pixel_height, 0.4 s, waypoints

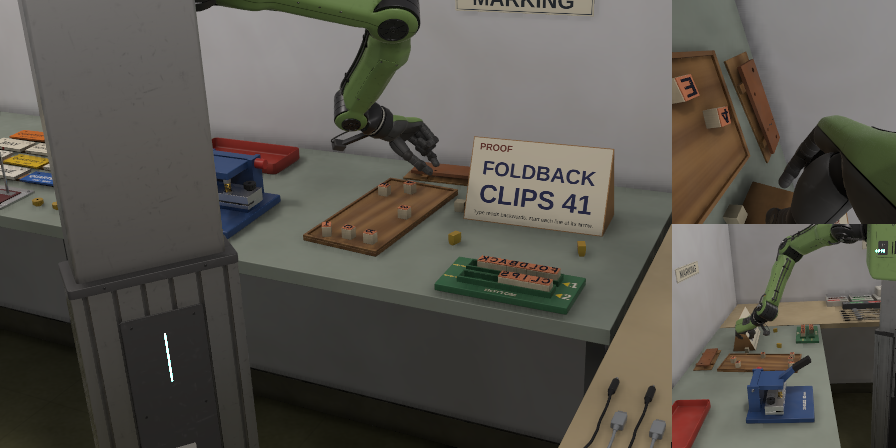R 150 715 1877, 63 74 -23, 42 -7 90, 13, tips 15 27 124, 15 66 125, 6 44 74, -10 40 65. Base. Camera 813, -3 41 91, 100 6 0

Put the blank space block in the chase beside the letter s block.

R430178068501500499501t500500500i500500500m500500500r500500500 B500500500
